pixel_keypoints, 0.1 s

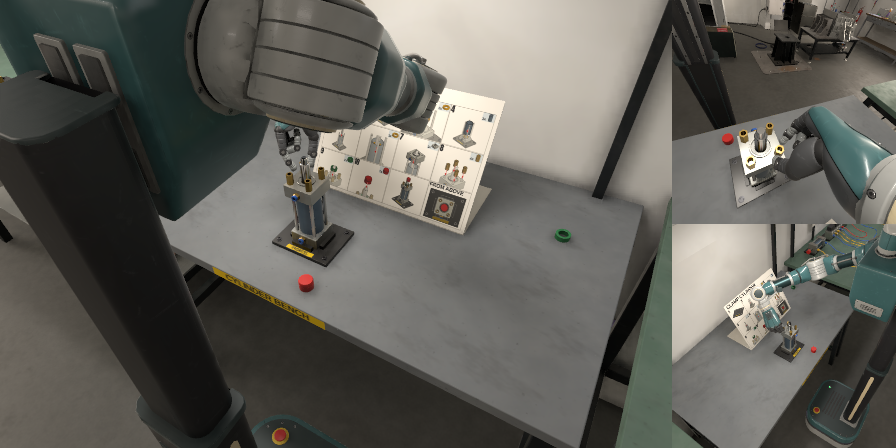R -74 -128 1007, 17 94 29, -96 22 -15, 10, tips 15 28 124, 16 64 125, 7 43 70, -10 41 62, -22 40 56. Base. Camera 771, -6 -74 -67

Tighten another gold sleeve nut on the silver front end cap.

R451322500470406501459410501t500501500i500500500m500500502r500500502l500500502 B500500500
